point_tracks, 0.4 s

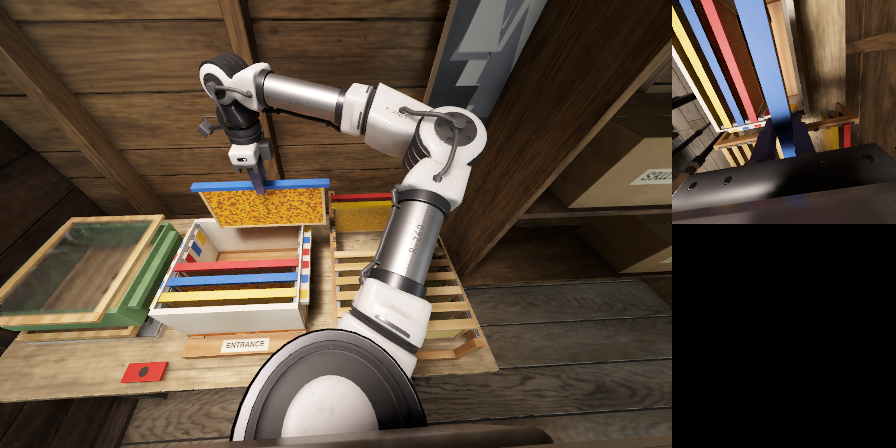R -180 -94 542, 0 66 75, -5 -75 66, 21. Base. Camera 731, 0 -65 -76
0: (245.4, 137.2, 0.452)
1: (258.9, 189.8, 0.529)
2: (261.9, 178.8, 0.556)
base: (0.000, 0.000, 0.000)

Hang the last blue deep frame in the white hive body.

0: (202.1, 148.2, 0.439)
1: (223.6, 197.3, 0.522)
2: (226.0, 191.5, 0.536)
